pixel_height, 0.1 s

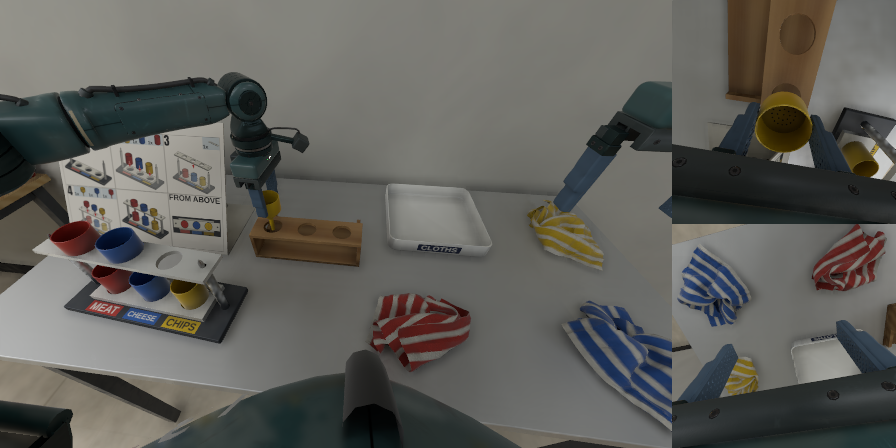R 333 182 232, 0 100 0, -100 0 10, 110. L -145 333 425, 1 100 0, -18 1 -98, 53. Base. Head 6 43. Camera 477, 0 68 73, 100 0 0

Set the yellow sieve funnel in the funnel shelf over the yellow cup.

R621202295 L263187183500500500497 B500500500
